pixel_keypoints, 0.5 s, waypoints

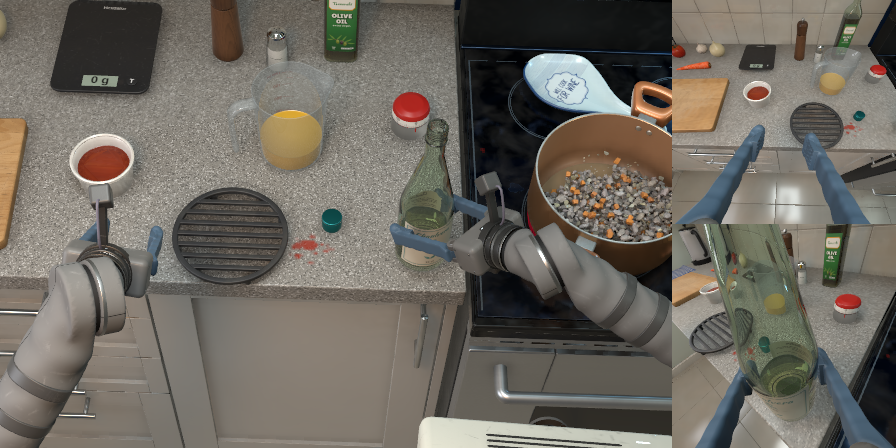R 128 -9 1582, -59 -23 77, 73 -55 40, 78. L -270 16 1398, -1 -26 97, 98 18 6, 53. Camera 1394, 2 -57 -82

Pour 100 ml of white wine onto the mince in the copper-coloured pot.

R646495478566492480609443478 L275558500
